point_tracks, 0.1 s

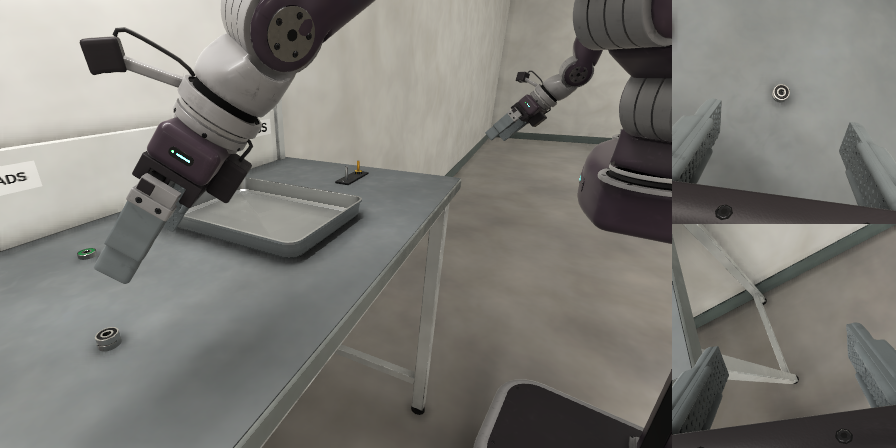R 462 -255 1020, -56 53 63, 67 -15 72, 94. L -179 10 340, -59 75 29, -5 -40 92, 94. Camera 269, -1 -92 -39
0: (536.4, 101.8, 0.944)
1: (490.4, 132.7, 0.978)
2: (504.3, 133.9, 1.061)
10: (207.3, 129.1, 0.305)
11: (168.4, 211.9, 0.393)
12: (114.9, 264.1, 0.288)

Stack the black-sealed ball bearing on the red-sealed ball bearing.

done
